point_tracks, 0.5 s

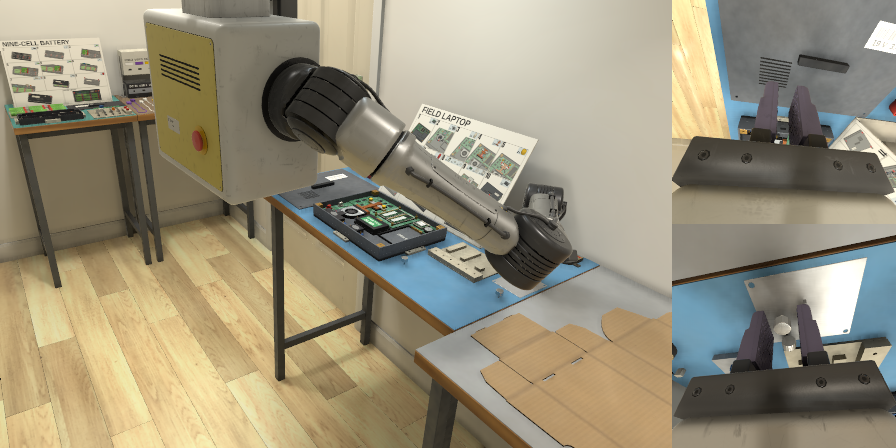R 432 108 1185, -4 90 44, -83 22 -51, 27. L -94 -213 1572, -3 90 44, 83 -22 51, 15. Base. Camera 624, 3 -90 -44
0: (536.4, 223.1, 1.132)
1: (532.3, 268.1, 1.197)
2: (518.8, 273.6, 1.172)
10: (304.0, 112.6, 1.520)
11: (308.8, 151.3, 1.581)
12: (298.8, 153.1, 1.563)
base: (0.000, 0.000, 0.000)

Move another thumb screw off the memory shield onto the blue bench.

0: (536.0, 223.0, 1.132)
1: (528.2, 269.5, 1.190)
2: (522.4, 271.9, 1.179)
